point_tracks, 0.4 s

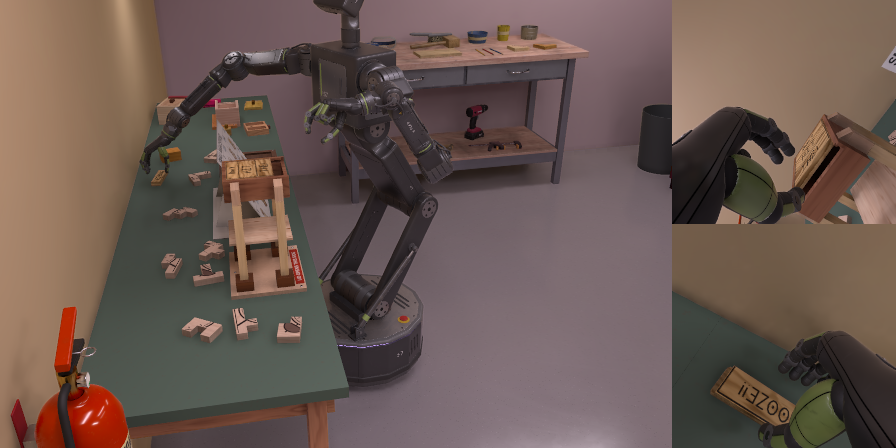R -692 -209 2514, 3 94 35, -100 5 -6, 57, tips 14 11 125, 21 82 125, 4 83 125, -13 83 122, -28 86 109. L -51 -242 1759, -54 84 -1, 83 54 14, 33, tips 15 -23 124, 24 -71 125, 6 -71 125, -10 -40 66, -21 -39 59. Base. Camera 952, -3 -90 -44
0: (152.1, 138.4, 2.472)
1: (166.0, 168.4, 2.516)
2: (145.9, 169.3, 2.512)
3: (0.014, 0.011, 0.125)
4: (0.021, 0.082, 0.125)
5: (0.004, 0.083, 0.125)
6: (-0.013, 0.083, 0.122)
7: (-0.028, 0.086, 0.109)
10: (340.0, 96.2, 1.760)
11: (324.1, 138.8, 1.763)
12: (307.8, 127.9, 1.756)
13: (0.015, -0.023, 0.124)
14: (0.024, -0.071, 0.125)
15: (0.006, -0.071, 0.125)
16: (-0.010, -0.040, 0.066)
17: (-0.021, -0.039, 0.059)
base: (0.000, 0.000, 0.000)

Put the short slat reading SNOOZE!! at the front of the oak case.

0: (154.0, 144.7, 2.484)
1: (166.8, 174.6, 2.527)
2: (148.3, 175.3, 2.523)
3: (0.015, 0.015, 0.124)
4: (0.021, 0.079, 0.125)
5: (0.004, 0.080, 0.125)
6: (-0.013, 0.080, 0.122)
7: (-0.028, 0.083, 0.109)
10: (340.0, 96.1, 1.760)
11: (324.2, 138.8, 1.763)
12: (307.7, 127.8, 1.756)
14: (0.024, -0.072, 0.125)
